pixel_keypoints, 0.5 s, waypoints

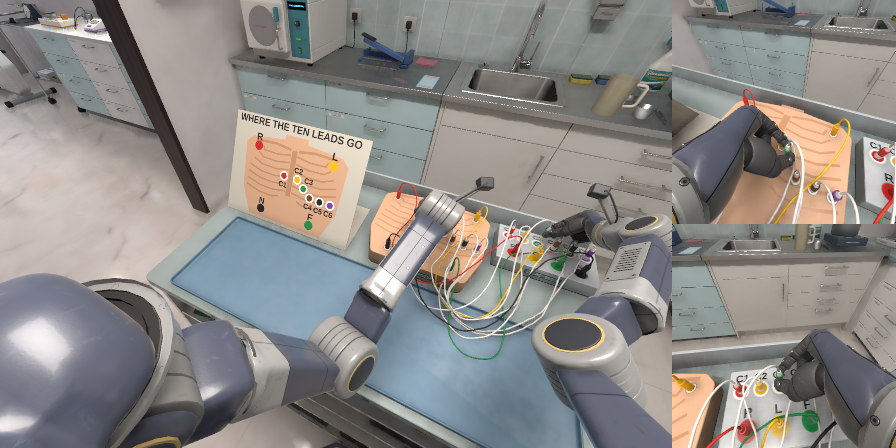R 542 17 716, -36 26 89, 78 -45 44, 1, tips 13 35 124, 16 56 126, 6 45 63, -10 43 56, -22 42 51. L 290 -9 735, 56 48 68, 24 69 -68, 1, tips 15 -35 124, 17 -57 125, 6 -45 63, -10 -43 56, -22 -42 51. Base. Camera 618, 0 -70 -71

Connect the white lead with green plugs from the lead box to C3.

R768491502710512504712508500t502508498i501492498m500500502r500499500l501500501 L594458503611498506608492499t501494498i501507498m500501502r500500501l500500501 B500500500
